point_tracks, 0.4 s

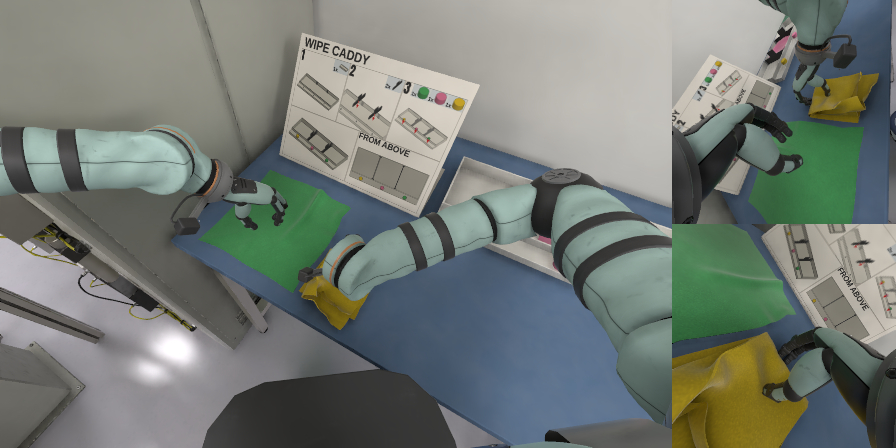R 29 85 627, -1 58 82, 17 -80 57, 38, tips 12 13 104, 20 63 106, 5 64 105. L -131 -4 542, -1 57 82, -93 30 -22, 28, tips 13 -19 104, 20 -60 105, 6 -60 105. Base. Camera 577, 1 -57 -82
0: (351.7, 232.1, 0.529)
1: (346.4, 275.5, 0.611)
2: (350.5, 251.2, 0.644)
3: (0.012, 0.013, 0.104)
4: (0.020, 0.063, 0.106)
5: (0.005, 0.064, 0.105)
10: (248.7, 175.2, 0.443)
11: (251.0, 225.0, 0.536)
12: (276.5, 217.1, 0.547)
13: (0.013, -0.019, 0.104)
14: (0.020, -0.060, 0.105)
15: (0.006, -0.060, 0.105)
base: (0.000, 0.000, 0.000)

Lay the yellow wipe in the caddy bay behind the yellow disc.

0: (351.3, 235.2, 0.529)
1: (347.1, 273.1, 0.617)
2: (349.6, 258.0, 0.638)
3: (0.013, 0.028, 0.102)
4: (0.019, 0.050, 0.104)
5: (0.005, 0.051, 0.103)
10: (248.7, 175.0, 0.443)
11: (250.9, 224.9, 0.536)
12: (276.5, 217.0, 0.547)
14: (0.020, -0.059, 0.105)
